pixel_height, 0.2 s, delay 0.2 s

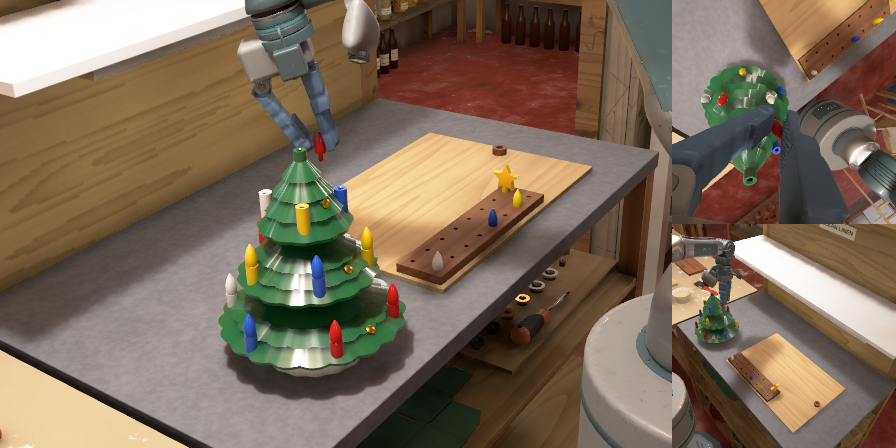R -39 432 1101, 27 96 1, 96 -27 -2, 13. Camera 690, -3 45 89, 100 6 0

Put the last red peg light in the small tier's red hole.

R297143264500482500496
